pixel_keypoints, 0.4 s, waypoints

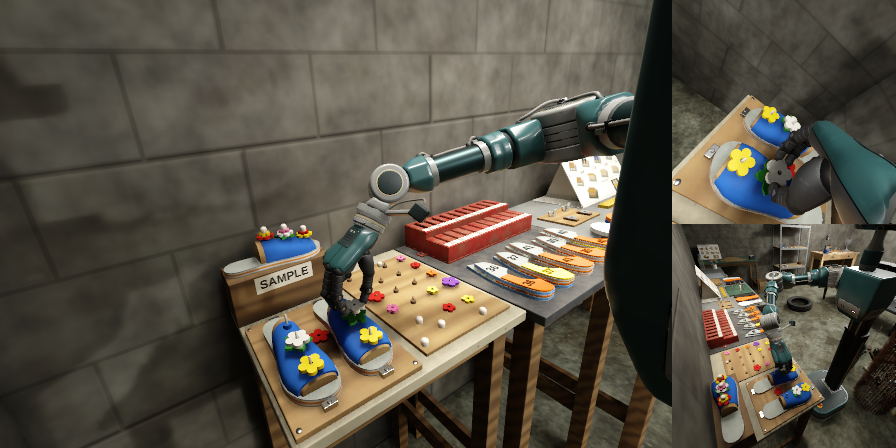R 31 143 563, 10 94 31, -86 24 -45, 29, tips 15 25 124, 23 69 126, 6 68 125, -10 43 56, -22 42 51. Base. Camera 419, -10 -94 -32

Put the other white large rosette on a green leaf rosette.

R511533508524618501509627513t501510498i499495499m500495499r500500500l500500500 B500500500
